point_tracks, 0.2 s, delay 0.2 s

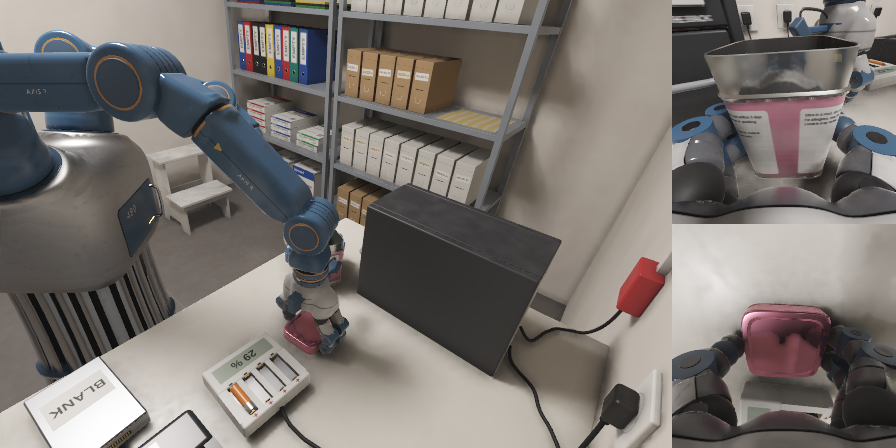R -50 186 642, -6 85 53, 81 35 -48, 75, tips 0 -49 115, 15 49 117, -15 49 117. L -37 73 782, 45 60 -66, -89 20 -42, 67, tips 0 48 116, 15 -42 117, -15 -42 117. Camera 1426, 6 -85 -53
0: (309.6, 273.7, 0.579)
1: (289.2, 311.1, 0.665)
2: (328.7, 336.4, 0.620)
3: (0.000, -0.049, 0.115)
4: (0.015, 0.049, 0.117)
5: (-0.015, 0.049, 0.117)
10: (298.4, 223.7, 0.862)
11: (300.7, 260.2, 0.764)
12: (335.6, 250.9, 0.800)
13: (0.000, 0.048, 0.116)
14: (0.015, -0.042, 0.117)
15: (-0.015, -0.042, 0.117)

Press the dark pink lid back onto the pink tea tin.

0: (309.7, 265.7, 0.570)
1: (292.0, 306.5, 0.653)
2: (325.7, 327.7, 0.615)
3: (0.000, -0.027, 0.112)
4: (0.015, 0.030, 0.115)
5: (-0.015, 0.029, 0.115)
10: (298.3, 223.6, 0.861)
11: (303.8, 259.2, 0.766)
12: (332.7, 251.5, 0.797)
13: (0.000, 0.027, 0.112)
14: (0.016, -0.025, 0.114)
15: (-0.015, -0.025, 0.114)
